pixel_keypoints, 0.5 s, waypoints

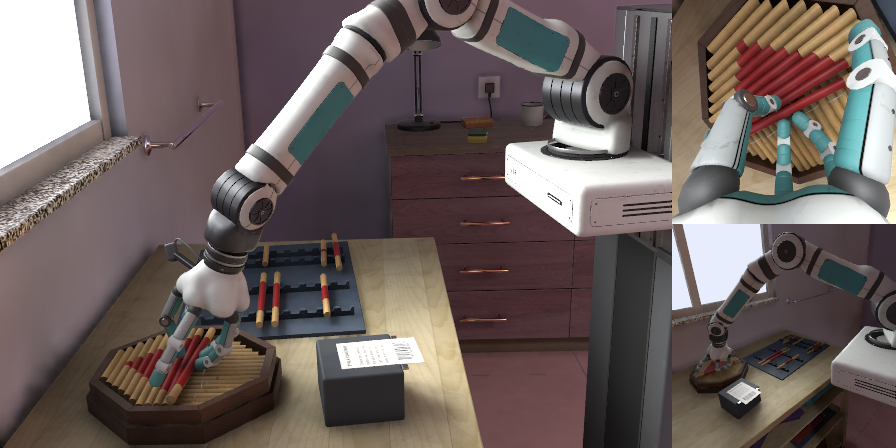R -209 189 1138, -33 89 32, 94 32 8, 21, tips 0 -19 147, 96 -31 141, 11 16 146, -11 14 147, -96 -31 142. Base. Camera 588, -4 -95 -31

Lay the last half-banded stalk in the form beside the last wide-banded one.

R381541525356642532376656518t500502500i516495488m498498500r501499500l484494487
